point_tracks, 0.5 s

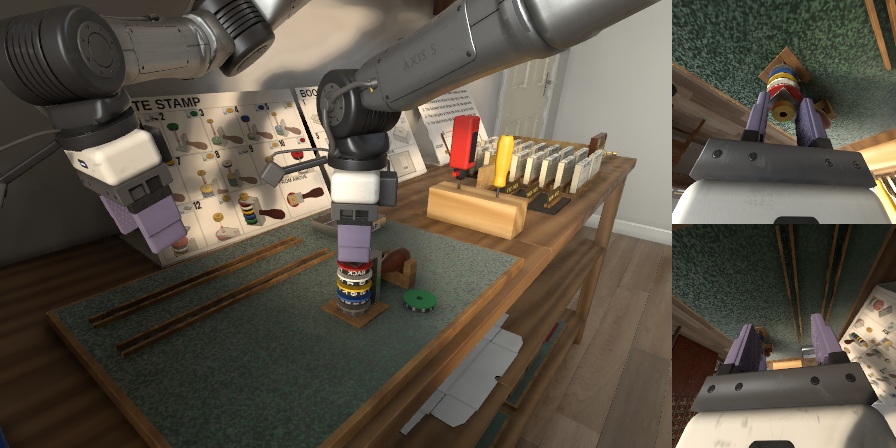R -200 1 446, 18 81 55, -74 -26 62, 62. L 24 26 528, -1 93 38, 9 -37 92, 34. Base. Camera 1157, 1 -93 -37
0: (92.4, 116.8, 0.380)
1: (167.2, 234.2, 0.421)
2: (131.4, 214.5, 0.471)
10: (356.7, 149.2, 0.483)
11: (355.0, 234.6, 0.553)
12: (352.8, 252.5, 0.503)
base: (0.000, 0.000, 0.000)

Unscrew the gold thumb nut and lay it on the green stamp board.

0: (92.1, 116.5, 0.379)
1: (167.0, 234.0, 0.420)
2: (131.2, 214.3, 0.471)
10: (356.7, 148.9, 0.482)
11: (361.1, 237.5, 0.543)
12: (346.7, 248.6, 0.512)
